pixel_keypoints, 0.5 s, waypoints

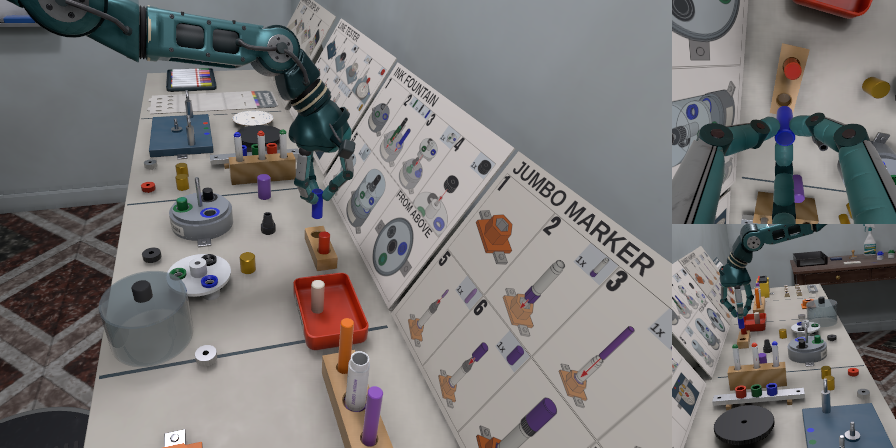R -30 -54 822, -4 83 55, -100 -7 2, 13, tips 0 -14 151, 13 8 151, -14 8 151. Camera 1361, 4 -83 -55

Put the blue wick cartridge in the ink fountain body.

R384322513396423508386420515t500519489i475486482m525486483
